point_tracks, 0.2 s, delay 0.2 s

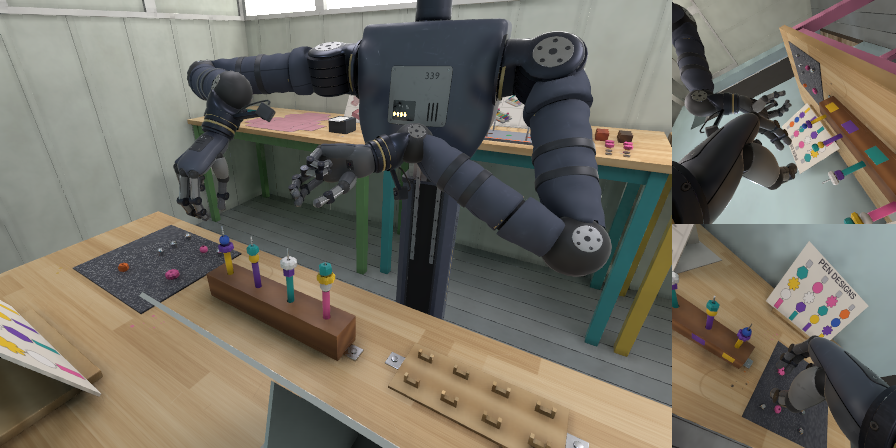R -236 -30 679, 2 89 46, -56 39 -73, 30, tips 14 24 125, 24 69 126, 6 69 126, -10 41 66, -21 39 59. L -45 -43 610, -53 61 -59, 83 23 -51, 28, tips 15 -25 124, 24 -69 126, 6 -68 125, -10 -40 66, -21 -39 60. Base. Camera 407, -3 -89 -46
0: (197.8, 144.2, 0.624)
1: (221.0, 202.3, 0.697)
2: (199.4, 211.8, 0.661)
3: (0.014, 0.024, 0.125)
4: (0.024, 0.069, 0.126)
5: (0.006, 0.069, 0.126)
6: (-0.010, 0.041, 0.066)
7: (-0.021, 0.039, 0.059)
10: (344.7, 161.8, 0.680)
11: (319.8, 200.6, 0.597)
12: (297.3, 195.0, 0.622)
13: (0.015, -0.025, 0.124)
14: (0.024, -0.069, 0.126)
15: (0.006, -0.068, 0.125)
16: (-0.010, -0.040, 0.066)
17: (-0.021, -0.039, 0.060)
base: (0.000, 0.000, 0.000)

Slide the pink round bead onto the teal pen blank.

0: (187.9, 170.7, 0.694)
1: (209.7, 220.9, 0.768)
2: (189.9, 230.3, 0.732)
3: (0.015, 0.024, 0.125)
6: (-0.010, 0.041, 0.065)
7: (-0.022, 0.039, 0.059)
10: (344.7, 161.8, 0.680)
11: (319.8, 200.7, 0.597)
12: (297.4, 195.1, 0.621)
